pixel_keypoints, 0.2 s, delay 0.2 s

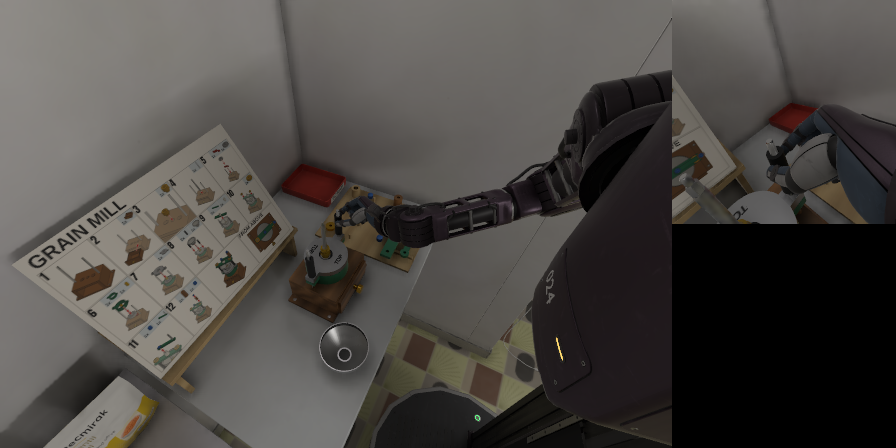R 8 -11 759, -81 35 47, 5 -76 65, 4, tips 13 28 104, 13 52 105, 5 38 53, -9 36 47, -18 35 43. Base. Camera 742, -4 -67 -74

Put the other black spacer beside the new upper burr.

R547468515502502517503493511t502513496i502487496m500500500r500499500l500500500 B500500500
